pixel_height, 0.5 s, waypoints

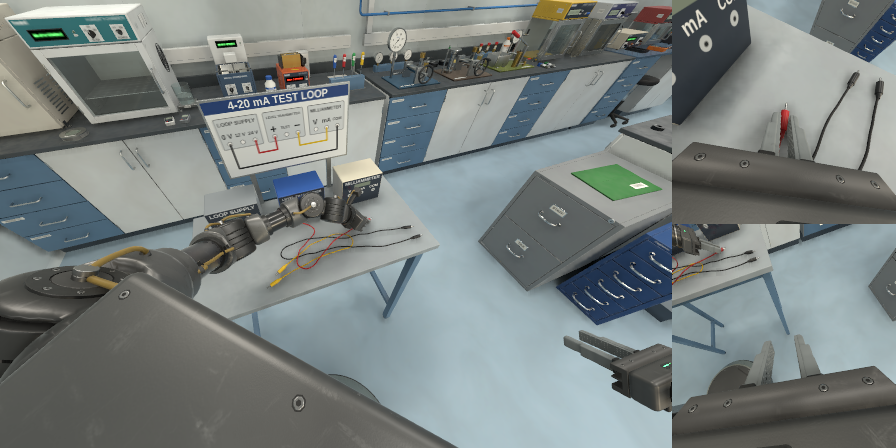R 488 491 115, -19 71 68, 96 0 26, 30. L 114 642 573, 59 69 42, 58 0 -81, 11. Head 25 49. Camera 658, 0 76 65, 100 0 0

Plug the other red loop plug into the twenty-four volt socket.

R579339167 L364215042500495498489
